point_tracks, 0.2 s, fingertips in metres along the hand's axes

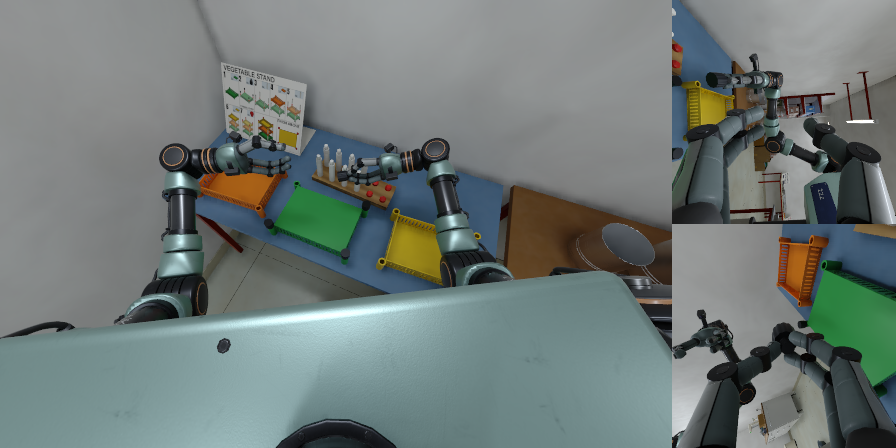R 50 -152 687, -92 13 36, 38 39 84, 4, tips 0 -11 144, 12 14 147, -12 7 145. L -131 -166 544, 100 -9 4, 1 -33 -94, 44, tips 0 31 146, 12 -30 147, -12 -30 146. Base. Camera 827, 0 -45 -89
0: (391.1, 164.6, 0.644)
1: (350.2, 171.1, 0.677)
2: (352.7, 175.7, 0.697)
3 thumb: (0.000, -0.011, 0.144)
4 index: (0.012, 0.014, 0.147)
5 middle: (-0.012, 0.007, 0.145)
10: (230.9, 158.4, 0.540)
11: (277.9, 146.1, 0.514)
12: (283.7, 162.3, 0.574)
13 thumb: (0.000, 0.031, 0.146)
14 index: (0.012, -0.030, 0.147)
15 middle: (-0.012, -0.030, 0.146)
base: (0.000, 0.000, 0.000)

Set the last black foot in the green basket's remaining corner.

0: (383.5, 159.6, 0.618)
1: (340.4, 164.9, 0.637)
2: (342.0, 169.0, 0.655)
3 thumb: (0.000, -0.007, 0.143)
4 index: (0.012, 0.007, 0.144)
10: (230.9, 158.4, 0.540)
11: (278.0, 146.0, 0.514)
12: (283.7, 162.3, 0.575)
